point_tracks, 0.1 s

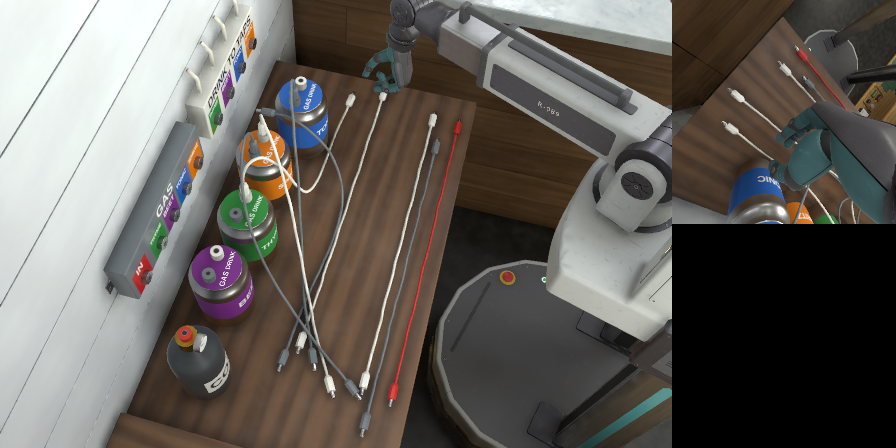R 87 -332 1587, -71 27 65, 66 58 48, 27, tips 15 26 122, 23 68 123, 6 69 123, -9 32 79, -18 32 70. Base. Camera 2155, 0 -49 -87
0: (414.0, 56.3, 1.510)
1: (366.4, 71.5, 1.576)
2: (379.4, 85.4, 1.599)
3: (0.015, 0.026, 0.122)
4: (0.023, 0.068, 0.123)
5: (0.006, 0.069, 0.123)
6: (-0.009, 0.032, 0.079)
7: (-0.018, 0.032, 0.070)
base: (0.000, 0.000, 0.000)

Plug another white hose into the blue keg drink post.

0: (411.8, 50.6, 1.522)
1: (372.4, 73.0, 1.607)
2: (388.5, 82.7, 1.625)
5: (0.006, 0.068, 0.123)
6: (-0.009, 0.032, 0.078)
7: (-0.018, 0.033, 0.070)
